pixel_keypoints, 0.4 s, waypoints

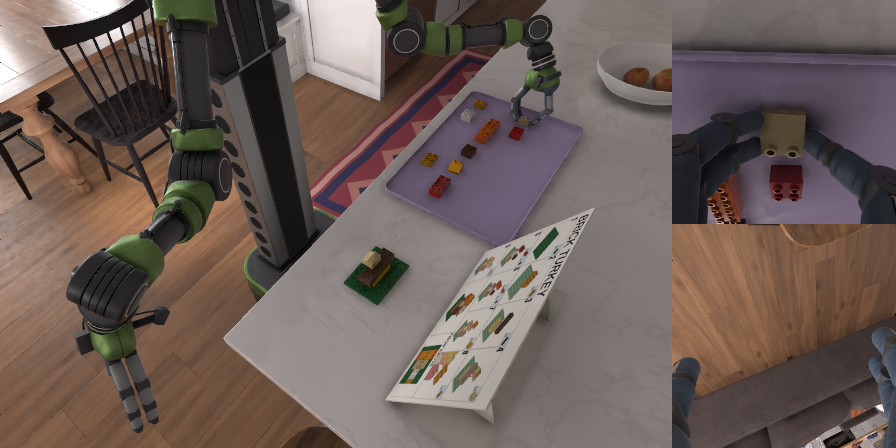R -334 268 700, 2 92 39, 67 27 -69, 126, tips 0 -75 146, 12 74 147, -12 74 147. L 562 -314 1290, -11 76 64, 74 50 -46, 26, tips 0 21 144, 12 -23 146, -12 -22 146. Base. Camera 872, -7 -62 -78

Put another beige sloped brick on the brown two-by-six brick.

R275655500i500500500m500500500 L706271473693336478683329474t500491497i500508498m500510497 B500500500
